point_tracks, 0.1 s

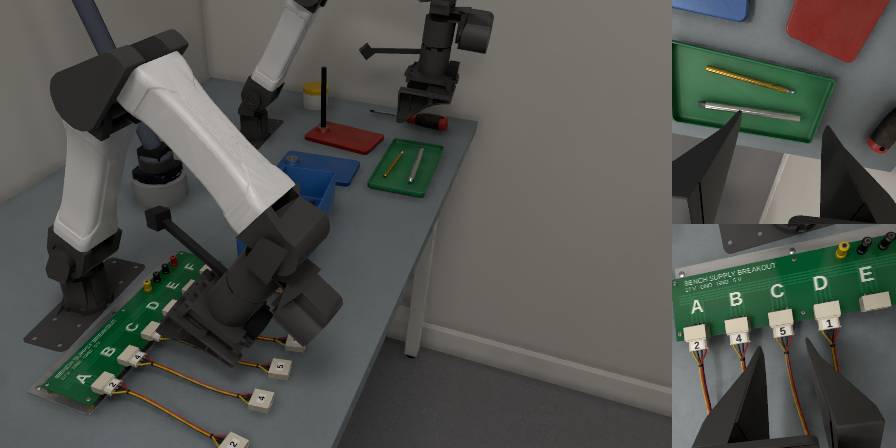R -210 122 754, -54 57 62, 34 -52 78, 38. L 139 -233 1198, -6 80 60, 29 -56 78, 75. Camera 579, 2 -83 -55
0: (209.5, 269.3, 0.680)
1: (158.0, 333.1, 0.731)
2: (183.4, 303.9, 0.776)
10: (411.1, 51.3, 1.126)
11: (407.6, 99.4, 1.235)
12: (398.2, 118.4, 1.161)

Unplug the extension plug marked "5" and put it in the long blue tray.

0: (209.0, 270.1, 0.681)
1: (157.6, 333.8, 0.732)
2: (183.1, 304.4, 0.778)
